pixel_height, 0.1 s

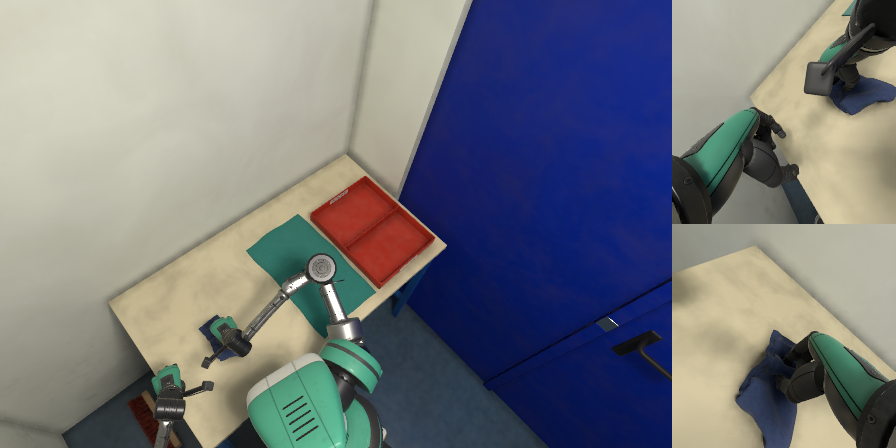R -256 1459 440, -2 100 2, -65 -3 76, 0, tips 15 38 122, 16 60 124, 7 44 64, -9 41 57, -21 40 52. L -348 1376 277, -1 100 2, 46 2 -89, 30, tips 15 -16 124, 15 -78 125, 7 -44 75, -10 -40 66, -21 -39 59. Base. Camera 1481, 8 84 53, 100 -9 0

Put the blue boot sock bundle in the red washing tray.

R220336038500500500500t502514496i502485494m500501499r499501499l500501500 L179382104500500500501t500500500i500500500m500500500r500500500l500500500 B500500500
